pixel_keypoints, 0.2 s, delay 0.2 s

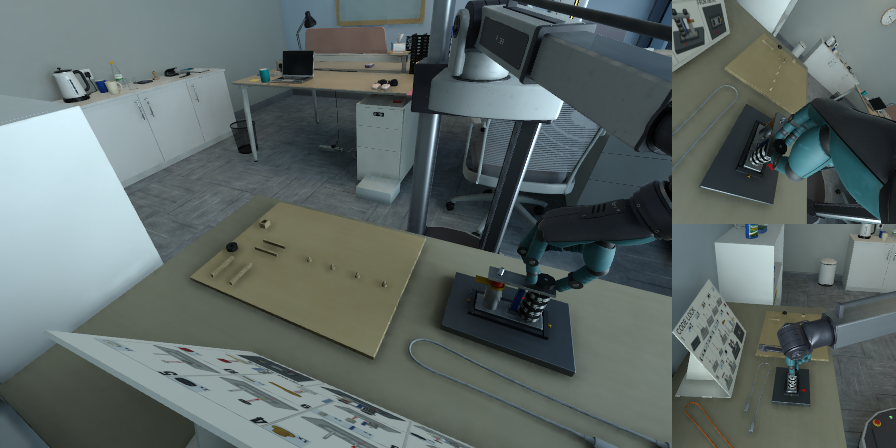R 299 77 431, 4 78 62, -79 -36 50, 18, tips 14 30 122, 23 64 122, 6 62 122, -8 29 64, -17 31 57. Base. Camera 443, -6 -81 -59

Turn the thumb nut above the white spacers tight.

R749477497725586504691572494t501499500i500503500m500502500r500500500l501500501 B500500500
